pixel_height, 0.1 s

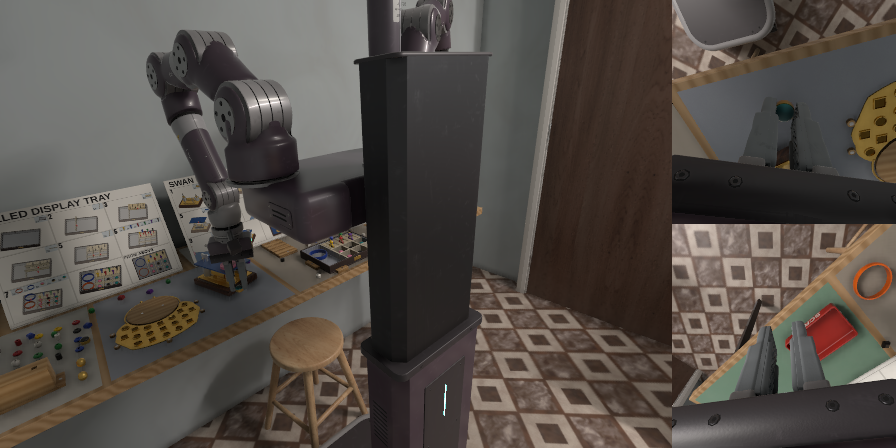R 300 322 1087, 0 100 1, -100 0 -9, 17. L -269 415 719, 0 100 -1, -97 0 -24, 17. Base. Camera 497, -3 36 93, 100 7 0

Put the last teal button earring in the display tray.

R434187176500500500500 L255275082500494500484 B500500500
